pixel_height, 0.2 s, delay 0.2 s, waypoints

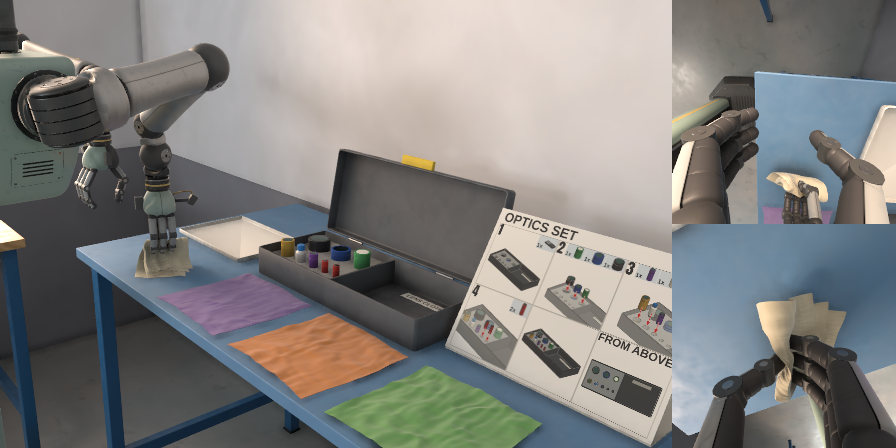R -430 593 1663, 2 100 -6, 39 -7 -92, 1, tips 0 -7 142, 23 10 145, 0 12 146, -23 9 145. L -606 506 1783, 0 100 0, 76 0 65, 58, tips 0 39 145, 23 -37 146, 0 -37 147, -23 -37 147. Base. Camera 647, 1 30 95, 100 -2 0

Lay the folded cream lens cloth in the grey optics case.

R164233088500500500499t500505498i500498499m500494498r500498499 L103198141500500500501t500500500i500500500m500500500 B500500500
